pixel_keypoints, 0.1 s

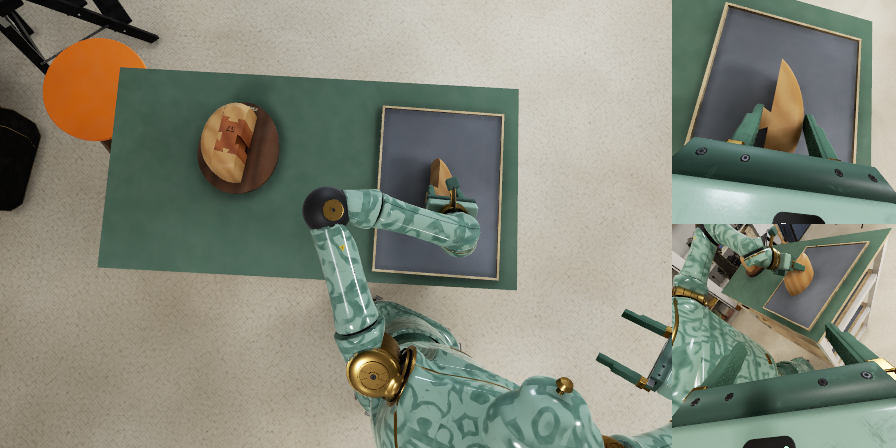R 560 225 869, -71 -41 57, 67 -63 39, 110. L 269 -81 1087, 6 -50 86, 99 10 -1, 55. Base. Camera 1171, 1 -11 -99

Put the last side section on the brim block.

R847721500 L616483484620451486594446486 B500500500
